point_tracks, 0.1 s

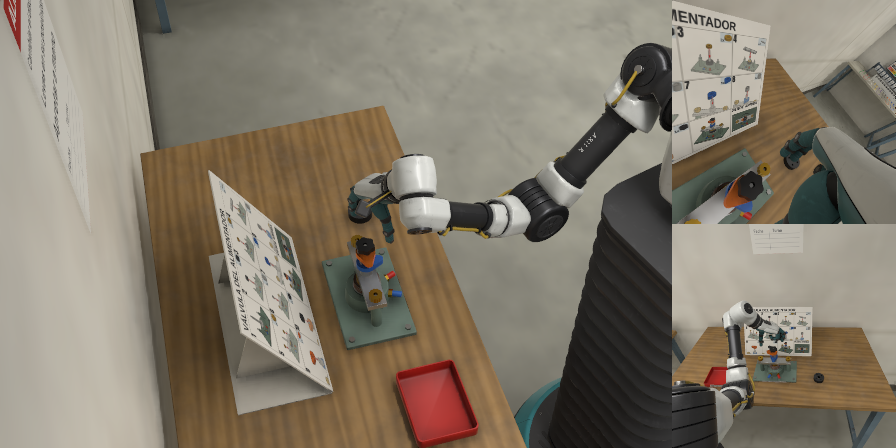R 71 -4 1772, 6 67 74, -61 -57 55, 85, tips 15 -4 124, 24 94 126, 6 98 125, -10 40 66, -21 39 60. Base. Camera 1562, -5 -67 -74
0: (369.7, 177.9, 1.683)
1: (388.8, 236.5, 1.743)
2: (354.6, 206.1, 1.801)
3: (0.015, -0.004, 0.124)
4: (0.024, 0.094, 0.126)
5: (0.006, 0.098, 0.125)
6: (-0.010, 0.040, 0.066)
7: (-0.021, 0.039, 0.060)
base: (0.000, 0.000, 0.000)

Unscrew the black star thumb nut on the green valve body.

0: (364.2, 184.5, 1.694)
1: (376.9, 241.3, 1.757)
2: (355.3, 213.1, 1.809)
3: (0.015, 0.008, 0.124)
4: (0.024, 0.084, 0.126)
5: (0.006, 0.086, 0.125)
7: (-0.021, 0.039, 0.059)
